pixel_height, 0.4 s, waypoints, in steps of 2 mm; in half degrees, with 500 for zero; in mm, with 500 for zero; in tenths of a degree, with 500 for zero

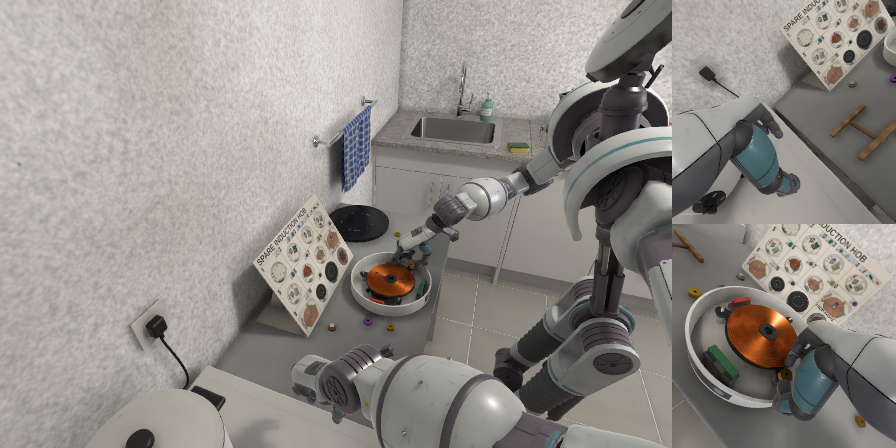R 232 874 1010, 0 100 1, -100 0 5, 13, tips 25 34 133, 26 82 135, 9 54 92. L -67 747 433, -1 100 0, 77 1 -63, 50, tips 21 -10 153, 21 -106 155, 8 -54 93. Base. Camera 1702, -2 56 83, 100 4 0

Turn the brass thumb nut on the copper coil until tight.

R409265413498420500501t499499500i500500500m500500500 L318400477500500500499t500500500i500500500m500500499 B500500500
